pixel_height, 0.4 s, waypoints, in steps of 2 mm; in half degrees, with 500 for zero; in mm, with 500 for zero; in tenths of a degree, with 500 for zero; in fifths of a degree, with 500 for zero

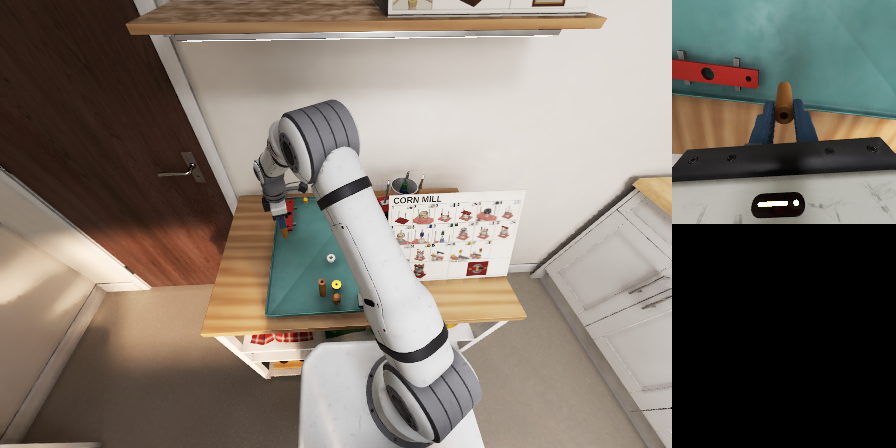R -184 654 564, 0 100 0, 27 0 -96, 21. Base. Head -2 50. Camera 1637, 0 76 65, 100 0 0

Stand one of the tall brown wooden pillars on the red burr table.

R318200523500501500480 B500500500
